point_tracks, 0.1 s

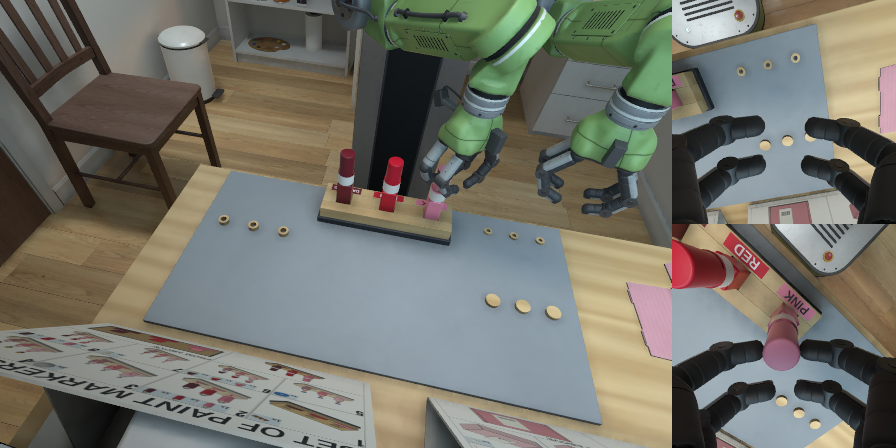R 197 -67 659, -6 66 75, 86 -35 38, 25, tips 19 -22 131, 18 20 131, -18 16 130, -18 -15 130. L 360 -37 596, -4 65 76, 89 36 -26, 30, tips 18 23 131, 18 -23 131, -18 -23 131, -18 23 131. Base. Camera 1326, 4 -65 -76
0: (473.8, 123.9, 0.569)
1: (440.5, 187.8, 0.650)
2: (460.2, 179.4, 0.668)
3: (0.019, -0.022, 0.131)
4: (0.018, 0.020, 0.131)
5: (-0.018, 0.016, 0.130)
6: (-0.018, -0.015, 0.130)
10: (614.2, 135.2, 0.505)
11: (585.4, 204.8, 0.590)
12: (551.5, 193.6, 0.603)
13: (0.018, 0.023, 0.131)
14: (0.018, -0.023, 0.131)
15: (-0.018, -0.023, 0.131)
16: (-0.018, 0.023, 0.131)
base: (0.000, 0.000, 0.000)

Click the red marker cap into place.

0: (473.6, 124.1, 0.569)
1: (439.4, 188.4, 0.650)
2: (461.1, 179.1, 0.669)
3: (0.019, -0.025, 0.131)
4: (0.018, 0.023, 0.131)
5: (-0.018, 0.020, 0.130)
6: (-0.018, -0.019, 0.130)
10: (614.2, 135.3, 0.505)
11: (585.4, 204.9, 0.590)
12: (551.4, 193.6, 0.603)
14: (0.018, -0.022, 0.131)
